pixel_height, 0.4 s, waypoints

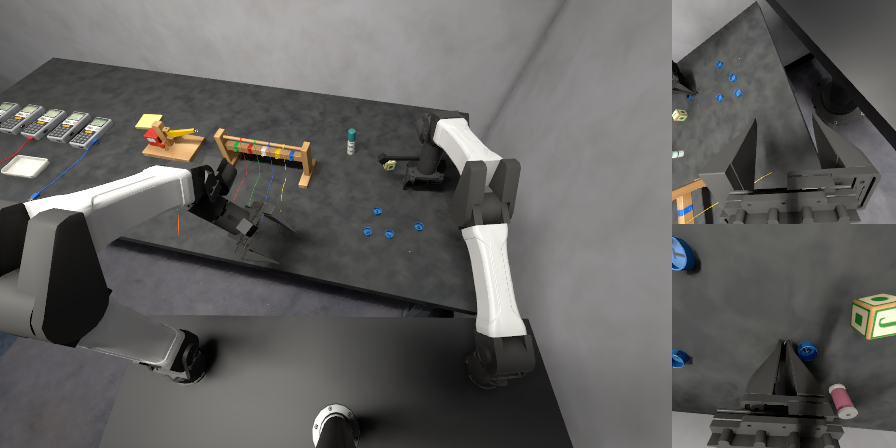R 223 679 557, 3 100 1, 10 -1 99, 7. L -116 531 270, 65 76 -9, -45 28 -85, 75. Camera 691, 0 85 52, 100 0 0

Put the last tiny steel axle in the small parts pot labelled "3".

R404186012499500500493 L282244160
